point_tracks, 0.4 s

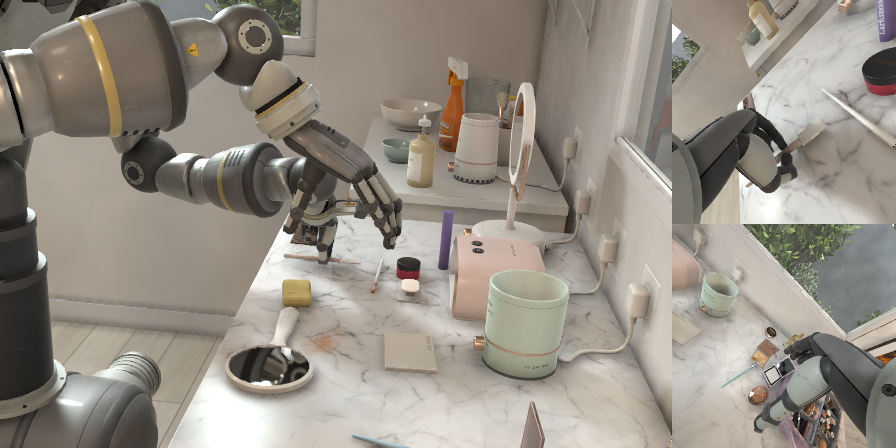R 4 5 807, -5 94 34, 99 9 -9, 81, tips 13 -10 103, 18 89 104, 3 90 105, -11 90 102, -24 88 86. L -18 65 1384, -5 94 34, -13 34 -93, 1, tips 15 -29 90, 15 -47 91, 5 -38 54, -8 -35 48, -18 -35 44. Camera 545, 5 -94 -34
0: (345.6, 109.4, 0.766)
1: (289.2, 223.6, 0.812)
2: (389.3, 232.3, 0.803)
3: (0.013, -0.010, 0.103)
4: (0.018, 0.089, 0.104)
5: (0.003, 0.090, 0.105)
6: (-0.011, 0.090, 0.102)
7: (-0.024, 0.088, 0.086)
10: (327.6, 194.5, 1.343)
11: (323.5, 263.3, 1.374)
12: (325.2, 258.8, 1.394)
13: (0.015, -0.029, 0.090)
14: (0.015, -0.047, 0.091)
15: (0.005, -0.038, 0.054)
16: (-0.008, -0.035, 0.048)
17: (-0.018, -0.035, 0.044)

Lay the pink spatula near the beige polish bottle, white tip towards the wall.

0: (345.6, 109.5, 0.766)
1: (289.2, 223.8, 0.812)
2: (389.2, 232.5, 0.803)
10: (324.8, 203.9, 1.335)
11: (320.9, 272.9, 1.367)
12: (322.4, 268.3, 1.386)
13: (0.015, -0.032, 0.089)
14: (0.017, -0.043, 0.090)
17: (-0.017, -0.034, 0.045)
